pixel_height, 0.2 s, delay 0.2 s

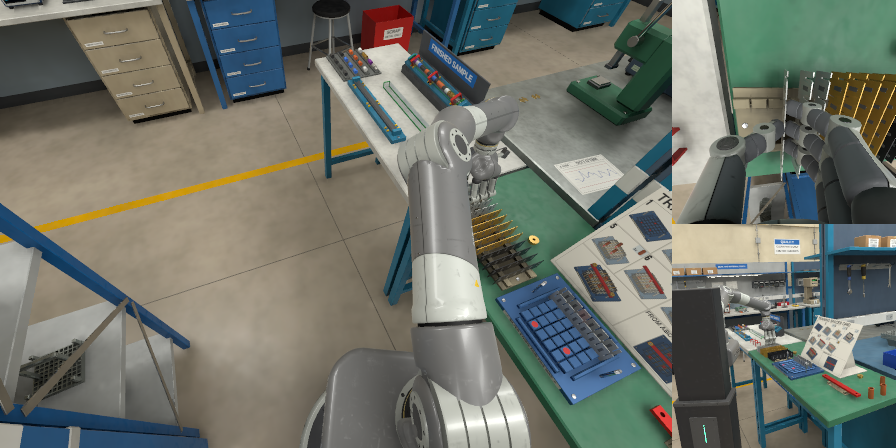R 425 764 653, 4 99 -16, 35 -16 -92, 0, tips 0 -11 175, 30 9 178, 0 9 178, -30 10 177. Base. Camera 815, 0 81 58, 100 0 0

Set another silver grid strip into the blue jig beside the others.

R468196056t500524486i500486494m500485493r500486494 B500500500
